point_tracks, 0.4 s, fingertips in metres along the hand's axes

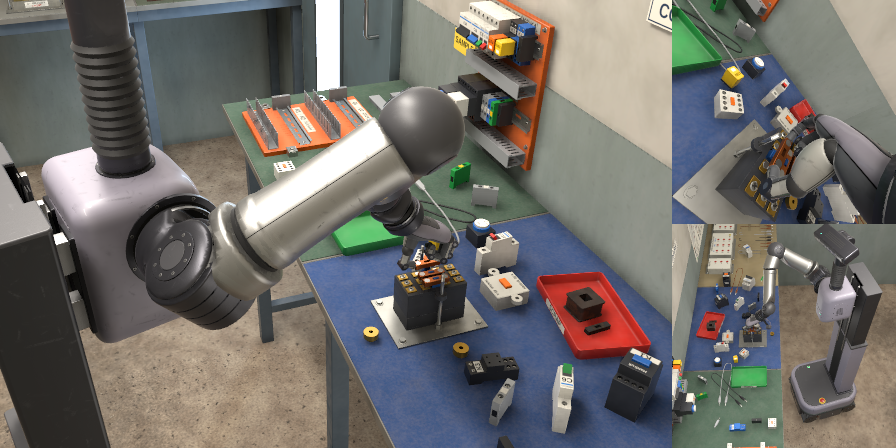R 148 69 1160, 1 83 56, 94 -19 27, 25, tips 13 14 91, 13 66 91, 6 38 53, -8 36 47. Base. Camera 792, 0 -83 -55
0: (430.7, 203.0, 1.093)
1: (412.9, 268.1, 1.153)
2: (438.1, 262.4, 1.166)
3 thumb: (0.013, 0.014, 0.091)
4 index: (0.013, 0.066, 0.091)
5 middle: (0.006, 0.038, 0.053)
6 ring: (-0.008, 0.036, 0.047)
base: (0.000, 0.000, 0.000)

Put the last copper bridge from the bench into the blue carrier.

0: (429.9, 208.9, 1.100)
1: (416.5, 272.3, 1.162)
2: (433.2, 268.5, 1.170)
3 thumb: (0.013, 0.020, 0.090)
4 index: (0.014, 0.059, 0.089)
